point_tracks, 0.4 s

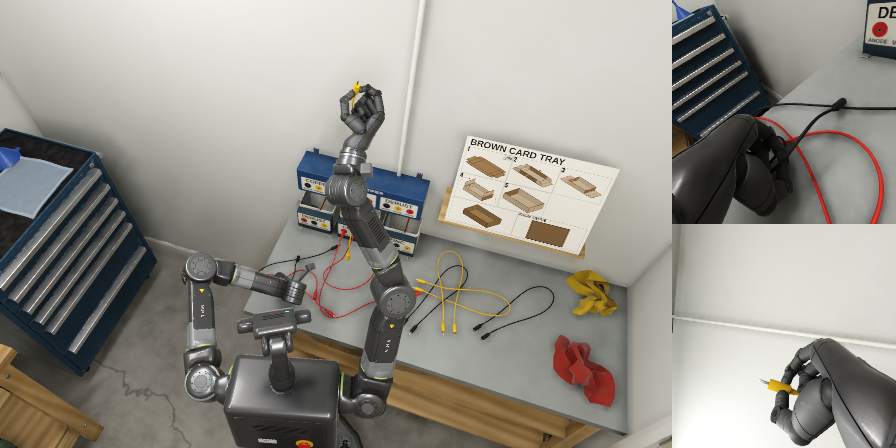R 38 -292 1054, -40 -91 -13, 86 -42 30, 1, tips 18 35 106, 19 56 108, 7 45 63, -10 43 56, -22 42 50. L -172 230 1803, 18 39 90, 78 50 -37, 0, tips 16 -42 107, 20 -50 108, 6 -45 63, -10 -43 56, -22 -42 51. Base. Camera 1602, -1 -59 -81
0: (374.8, 138.2, 1.069)
1: (348.9, 87.4, 1.050)
2: (357.2, 84.1, 1.057)
3: (0.018, 0.035, 0.106)
4: (0.019, 0.056, 0.108)
5: (0.007, 0.045, 0.063)
6: (-0.010, 0.043, 0.056)
7: (-0.022, 0.042, 0.050)
10: (278.6, 276.5, 1.695)
11: (289.9, 287.7, 1.799)
12: (285.9, 284.6, 1.807)
13: (0.016, -0.042, 0.107)
14: (0.020, -0.050, 0.108)
15: (0.006, -0.045, 0.063)
16: (-0.010, -0.043, 0.056)
17: (-0.022, -0.042, 0.051)
base: (0.000, 0.000, 0.000)

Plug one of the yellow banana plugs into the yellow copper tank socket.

0: (374.7, 138.2, 1.070)
1: (348.9, 87.3, 1.051)
2: (356.9, 84.1, 1.057)
3: (0.021, 0.052, 0.096)
4: (0.022, 0.041, 0.098)
6: (-0.011, 0.043, 0.056)
10: (278.7, 276.9, 1.695)
11: (290.0, 288.1, 1.800)
12: (285.9, 285.1, 1.807)
13: (0.018, -0.051, 0.101)
14: (0.021, -0.042, 0.102)
16: (-0.010, -0.044, 0.056)
17: (-0.021, -0.042, 0.051)
